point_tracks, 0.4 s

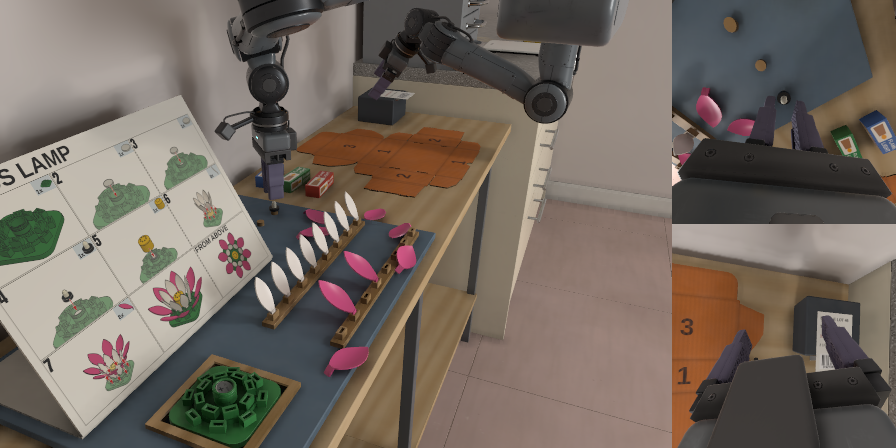R 113 -383 1567, -47 52 71, 20 -72 67, 94. L -120 -67 1106, 0 89 46, -36 -43 83, 24. Base. Camera 512, 0 -89 -46
0: (401.3, 49.4, 1.482)
1: (373.6, 94.0, 1.529)
2: (379.8, 70.5, 1.605)
10: (269.0, 127.9, 1.052)
11: (269.3, 184.0, 1.125)
12: (275.6, 192.7, 1.088)
base: (0.000, 0.000, 0.000)

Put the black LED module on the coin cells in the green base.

0: (401.4, 49.5, 1.482)
1: (373.7, 94.1, 1.528)
2: (379.8, 70.6, 1.604)
10: (269.7, 136.5, 1.058)
11: (269.9, 191.7, 1.131)
12: (276.0, 200.5, 1.095)
